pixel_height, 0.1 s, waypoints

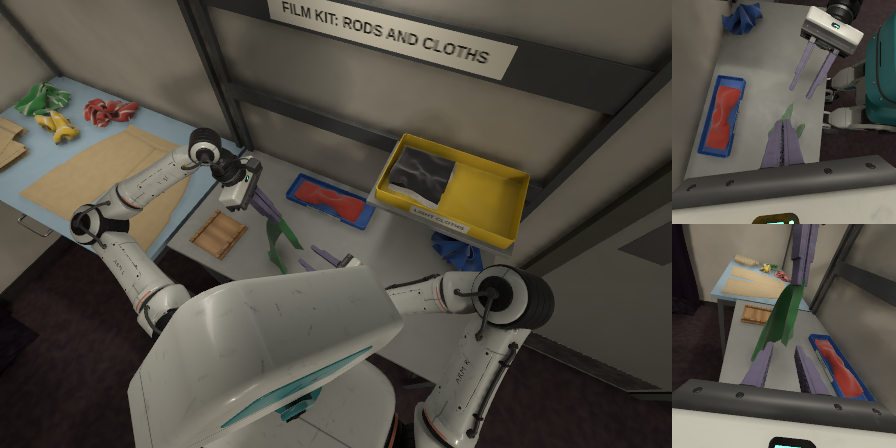R -82 790 343, -63 42 65, 66 -16 74, 40. L -168 697 418, 40 91 -11, -17 -4 -98, 3. Base. Camera 973, -1 87 49, 100 1 0

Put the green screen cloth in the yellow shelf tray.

R308255182500500500500 L274216275501500501497 B500500500
